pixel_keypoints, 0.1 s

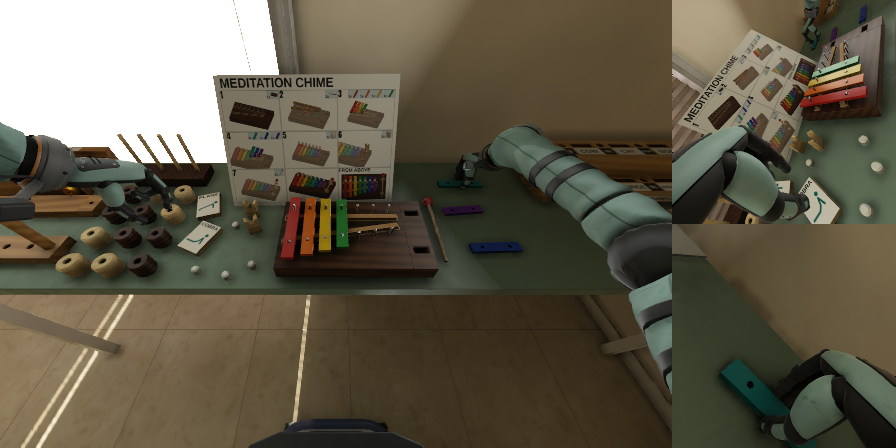R 360 -123 677, -1 64 77, 3 -77 64, 20, tips 12 21 105, 18 53 106, 4 54 105. L -301 -22 387, 0 64 77, -58 62 -52, 17, tips 12 -19 105, 12 -60 106, 5 -37 62. Base. Head 0 34. Camera 1233, 0 -64 -77

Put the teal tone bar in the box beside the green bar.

R646368475627431485624423472t502514497i500492498m500498499 L263382503306490499331467506t500500500i500500500m500500500 B500500500 E500500
